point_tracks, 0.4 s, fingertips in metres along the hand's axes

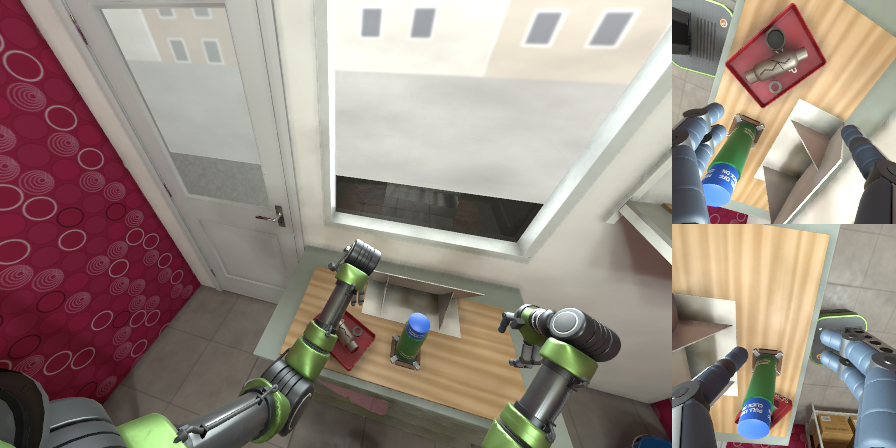R 485 336 670, 0 75 66, -6 66 -75, 71, tips 0 -45 146, 12 43 146, -12 44 147. L 60 207 819, 0 75 66, -11 -66 74, 114, tips 0 66 145, 12 -65 147, -12 -65 147. Base. Camera 1021, 0 -75 -66
0: (532.4, 323.0, 0.590)
1: (501.5, 327.5, 0.704)
2: (517.4, 361.3, 0.636)
3 thumb: (0.000, -0.045, 0.146)
4 index: (0.012, 0.043, 0.146)
5 middle: (-0.012, 0.044, 0.147)
10: (354.6, 261.0, 0.739)
11: (349.7, 268.0, 0.869)
12: (356.1, 301.4, 0.769)
13 thumb: (0.000, 0.066, 0.145)
14 index: (0.012, -0.065, 0.147)
15 middle: (-0.012, -0.065, 0.147)
base: (0.000, 0.000, 0.000)

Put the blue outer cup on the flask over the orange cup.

done
